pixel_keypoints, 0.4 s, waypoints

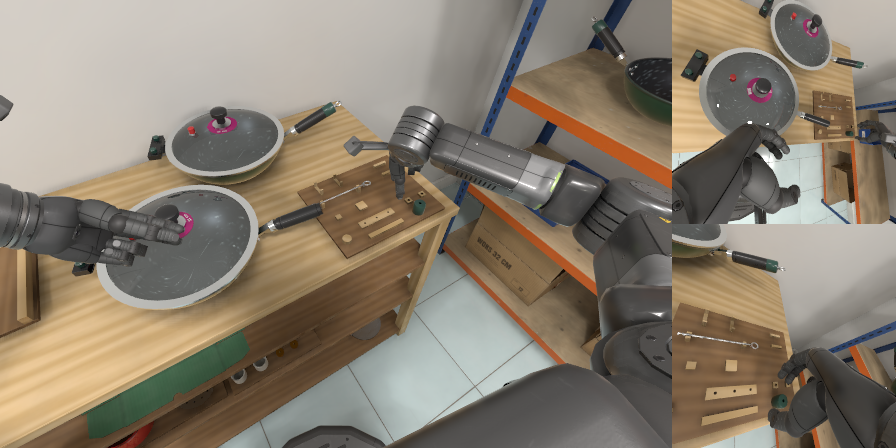R 139 -88 736, 11 66 74, 6 -75 66, 44, tips 15 17 124, 24 76 125, 7 76 125, -10 40 66, -21 39 59. L -221 14 440, 91 24 34, 35 -2 -94, 45, tips 15 -17 124, 24 -77 125, 7 -77 125, -10 -40 66, -22 -39 60. Base. Head -22 50. Camera 633, 0 -64 -77

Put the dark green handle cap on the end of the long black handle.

R599386564587464560587433560t500500500i500500500m500501500r500500500l501500500 L262451499351536509358512514t500500500i500501500m500500500r500500500l500500500 B500500500
